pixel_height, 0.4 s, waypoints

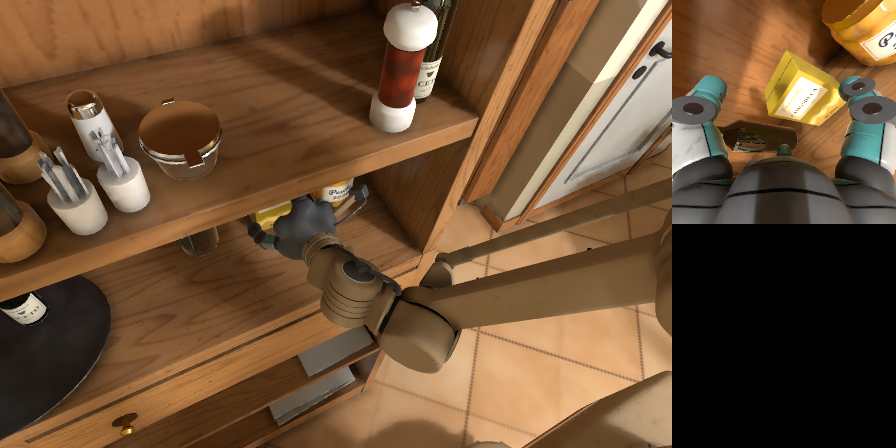R -40 585 449, -45 26 86, 12 97 -23, 119, tips 0 -71 121, 60 35 121, -60 35 121. Camera 714, 6 82 57, 100 -7 0

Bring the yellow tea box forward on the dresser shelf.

R268177106500500500504t500499499i503502499m497502499
